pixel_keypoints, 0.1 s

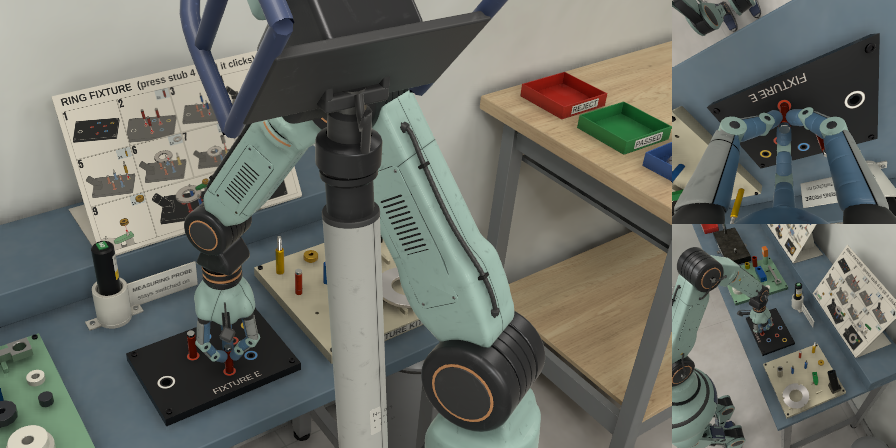R -173 203 1346, -2 82 58, -94 -22 28, 7, tips 0 -11 146, 11 5 146, -10 6 146. Base. Camera 978, 2 -82 -57

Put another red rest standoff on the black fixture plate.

R388602501396693499389683502t500515492i481490488m518489488 B500500500
